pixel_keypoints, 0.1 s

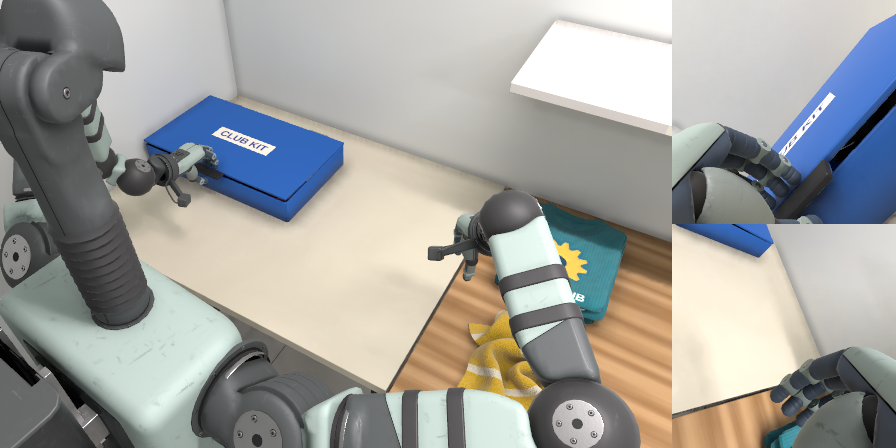R 200 58 875, 2 71 70, 0 -70 71, 39, tips 13 13 105, 18 65 106, 3 65 105, -11 65 102. L -279 -113 1230, 25 32 92, -43 88 -19, 25, tips 13 -21 104, 18 -58 105, 3 -60 105, -10 -58 102. Base. Camera 853, -1 -71 -70

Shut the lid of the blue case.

R638468502630575502624532502t500500500i500500500m500500500r500500500 L346387504368436503377413503t500500500i500500500m500503500r500500500 B500500500
